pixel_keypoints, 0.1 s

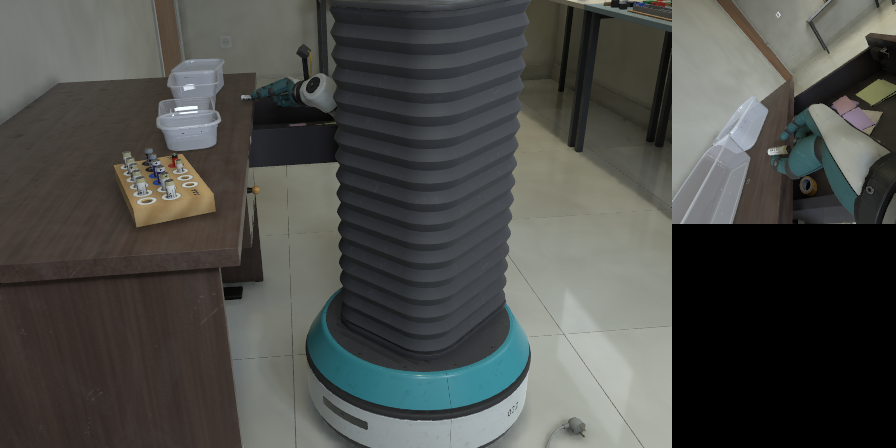R -202 -344 1665, -96 14 26, 19 -40 90, 17, tips 15 24 124, 15 68 125, 7 44 74, -10 40 66, -22 39 59. Base. Camera 1141, -3 -91 -42

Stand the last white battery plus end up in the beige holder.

R464295503420310505423307501t500502500i500498500m500500500r500500500l501500499 B500500500
